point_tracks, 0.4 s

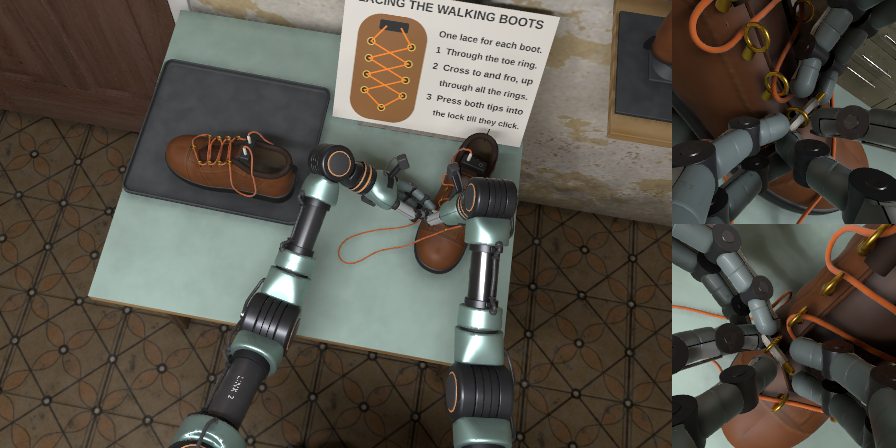R 214 -18 1386, -17 10 98, 92 -34 19, 8, tips 0 -13 145, 12 12 146, -12 12 147. L 180 -26 1408, 81 38 45, 10 67 -74, 0, tips 0 4 146, 12 -5 148, -12 1 147. Base. Camera 2144, 1 -36 -93
0: (464.9, 206.6, 1.268)
1: (437.3, 216.4, 1.383)
2: (449.9, 211.7, 1.389)
3: (0.000, -0.013, 0.145)
4: (0.012, 0.012, 0.146)
5: (-0.012, 0.012, 0.147)
10: (378.0, 186.1, 1.354)
11: (425.7, 213.3, 1.401)
12: (423.7, 206.8, 1.416)
13: (0.000, 0.004, 0.146)
14: (0.012, -0.005, 0.148)
15: (-0.012, 0.001, 0.147)
base: (0.000, 0.000, 0.000)

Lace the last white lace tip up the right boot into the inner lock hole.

0: (464.9, 206.7, 1.269)
1: (439.0, 215.8, 1.384)
2: (448.0, 212.4, 1.388)
3: (0.000, -0.008, 0.145)
4: (0.012, 0.008, 0.146)
5: (-0.012, 0.007, 0.147)
10: (378.0, 186.0, 1.354)
11: (425.7, 213.2, 1.401)
12: (423.7, 206.7, 1.416)
13: (0.000, -0.006, 0.142)
14: (0.012, 0.004, 0.144)
15: (-0.012, 0.006, 0.144)
